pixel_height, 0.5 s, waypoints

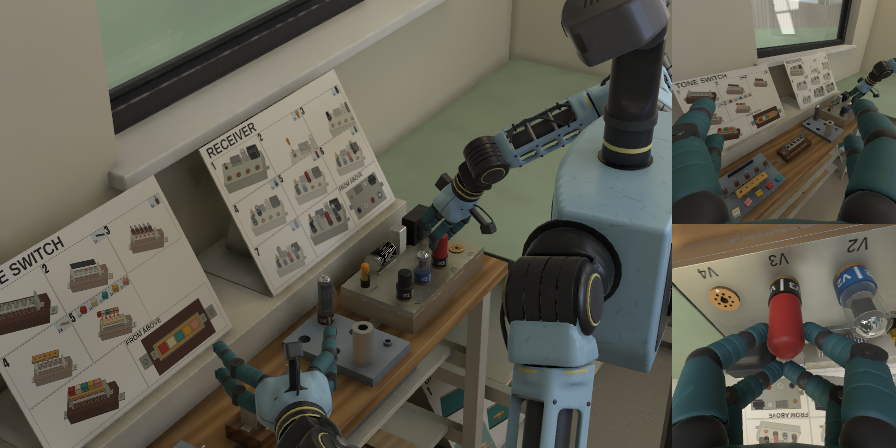R 165 1123 1825, -36 87 33, -69 -1 -72, 23, tips 19 -18 130, 19 21 131, -19 5 126, -19 -6 126. L -88 820 1060, -23 7 97, 97 3 23, 112, tips 19 66 131, 19 -66 131, -19 -66 131, -19 66 131. Base. Camera 1241, -1 52 86, 100 2 0

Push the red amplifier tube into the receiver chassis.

R440221148500501500521t500489501i500509500m500520504r500480504 L276355420 B500500500
